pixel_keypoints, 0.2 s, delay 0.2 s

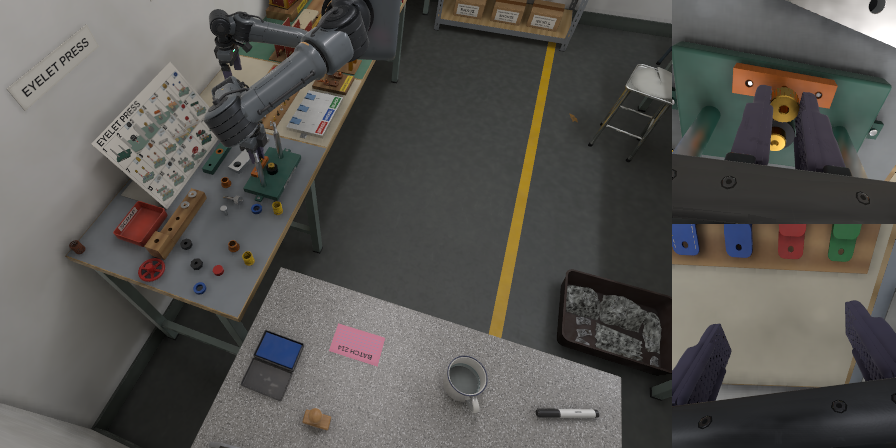R -392 -573 1597, 4 56 83, -12 82 -55, 94. L -270 -228 1433, 3 56 83, 35 -78 52, 22. Base. Camera 1919, -4 -56 -83

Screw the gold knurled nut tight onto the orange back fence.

R390235500 L416366506424399504420408508 B500500500
